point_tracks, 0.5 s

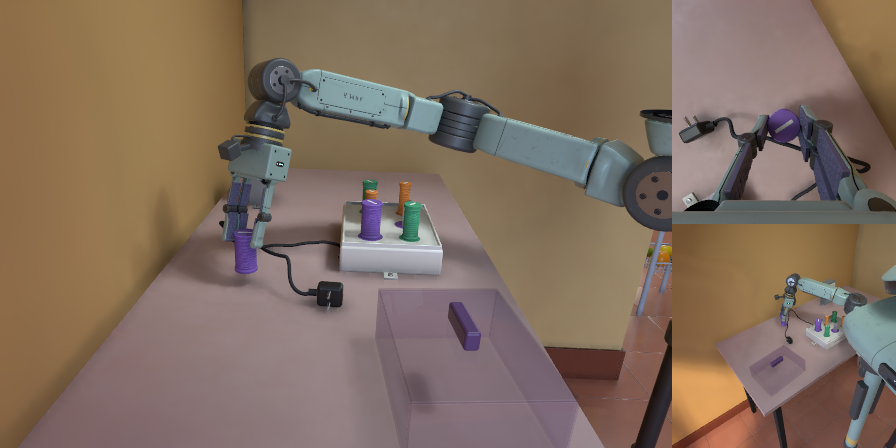R -146 15 818, -20 98 9, -83 -22 51, 37. Base. Camera 395, 3 -94 -35
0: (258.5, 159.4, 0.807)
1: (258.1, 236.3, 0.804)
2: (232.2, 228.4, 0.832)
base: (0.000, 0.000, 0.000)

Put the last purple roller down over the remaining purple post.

0: (257.6, 85.4, 0.767)
1: (255.9, 165.8, 0.765)
2: (231.3, 160.6, 0.791)
